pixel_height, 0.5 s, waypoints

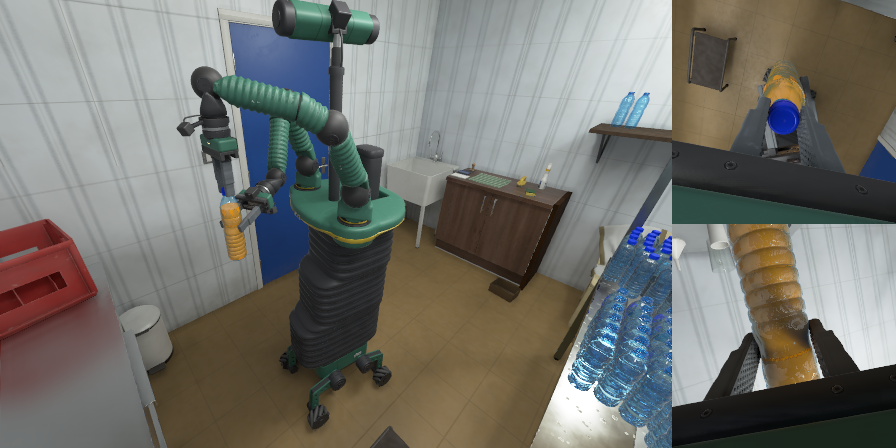R -295 400 727, -34 25 -91, 94 0 -35, 52. L -296 289 725, 0 100 0, -71 0 71, 30. Base. Camera 891, 1 47 88, 100 -2 0

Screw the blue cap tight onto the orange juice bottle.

R232223492499501500492 L225188603499500500471 B662489361
